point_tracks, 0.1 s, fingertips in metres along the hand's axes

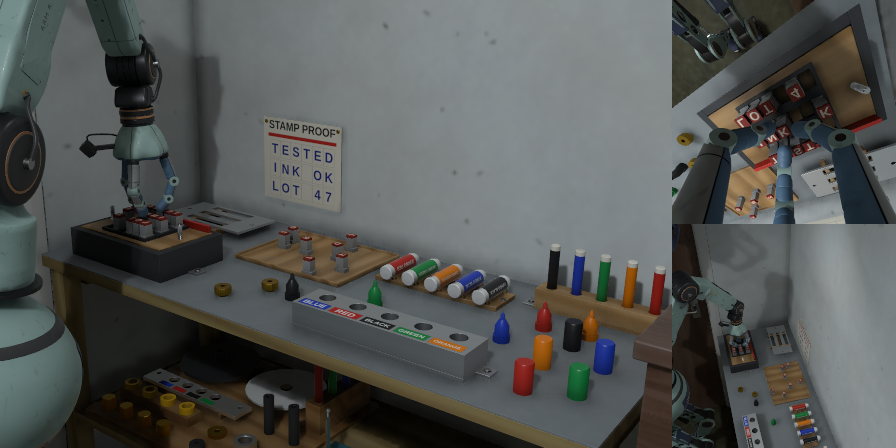R -341 -32 1508, 4 96 28, 14 -28 95, 25, tips 0 -20 147, 16 9 146, -20 12 146. Base. Camera 517, 1 -96 -29
0: (138.7, 139.3, 1.475)
1: (141.4, 208.3, 1.487)
2: (150.3, 201.8, 1.530)
3 thumb: (0.000, -0.020, 0.147)
4 index: (0.016, 0.009, 0.146)
5 middle: (-0.020, 0.012, 0.146)
base: (0.000, 0.000, 0.000)

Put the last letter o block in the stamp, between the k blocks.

0: (148.2, 134.5, 1.478)
1: (150.9, 203.5, 1.489)
2: (158.2, 197.2, 1.532)
4 index: (0.017, 0.010, 0.146)
5 middle: (-0.019, 0.011, 0.146)
